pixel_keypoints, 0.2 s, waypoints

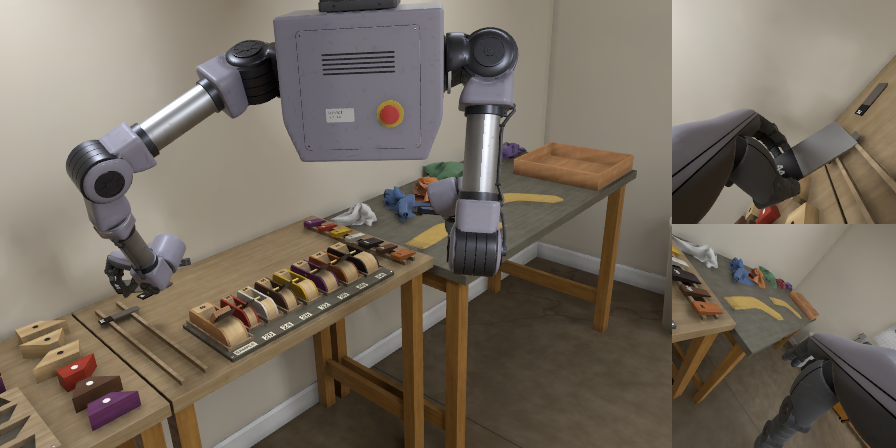R 327 56 1565, 20 88 43, 45 -47 76, 96, tips 15 -12 123, 26 105 124, 5 106 125, -16 106 122, -40 102 103. L -530 151 1482, -47 78 41, 64 62 -45, 37, tips 14 -20 124, 23 -72 125, 5 -72 125, -12 -43 56, -28 -40 51. Base. Camera 1698, -6 -92 -39

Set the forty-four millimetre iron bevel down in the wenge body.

R618469500616547500629514500t500500500 L303534500291598502282581498t508448473i498530489m500528488r500500500l500500500 B528468530
